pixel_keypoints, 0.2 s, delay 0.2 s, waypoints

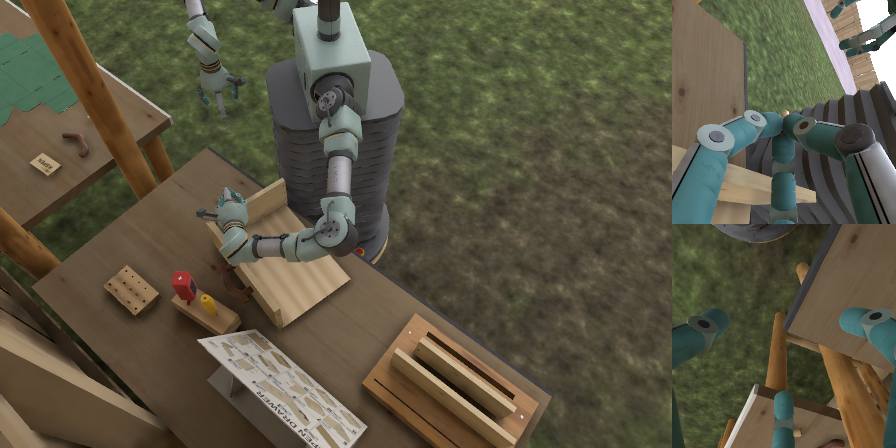R -371 -391 1555, 0 52 86, -71 60 -36, 91, tips 0 -53 147, 47 27 147, -46 27 147. L -323 -93 1435, -26 -67 70, -6 -71 -70, 1, tips 0 7 146, 7 -5 146, -8 -5 146. Base. Camera 2141, 2 -52 -86

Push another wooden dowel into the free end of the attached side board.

R377276503397308502372331503t500500501i500500500m501500500 L396490501391449504392453499t500493496i488505493m511505494 B484520553
